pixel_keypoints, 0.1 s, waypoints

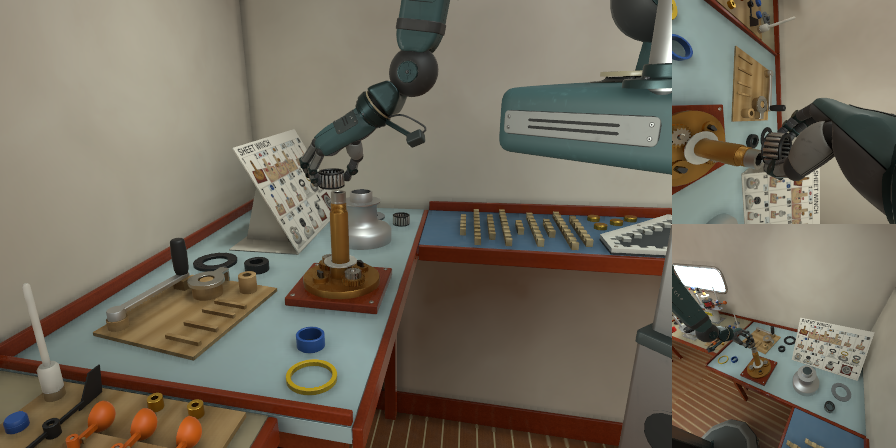R -9 -88 840, -12 61 78, -97 11 -23, 42, tips 15 17 124, 21 74 125, 4 74 125. Base. Camera 408, -4 -95 -30

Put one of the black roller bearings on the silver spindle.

R505355516510427512486429518t501516498i499488498m500495499 B500500500
